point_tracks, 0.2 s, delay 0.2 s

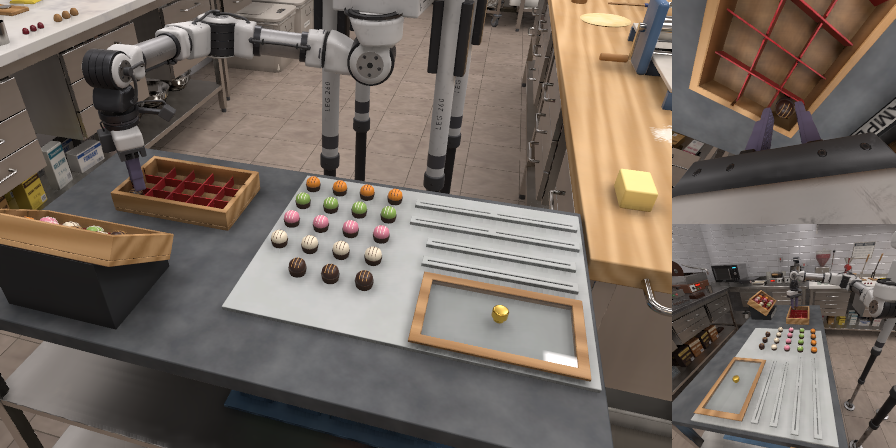R -395 -89 1047, 0 80 60, 48 52 -70, 31. Base. Camera 603, 0 -81 -59
0: (121.2, 123.0, 0.975)
1: (133.1, 172.5, 1.065)
2: (138.7, 184.4, 1.029)
base: (0.000, 0.000, 0.000)

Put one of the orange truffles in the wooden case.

0: (157.5, 108.5, 0.966)
1: (163.7, 158.9, 1.058)
2: (176.0, 171.7, 1.019)
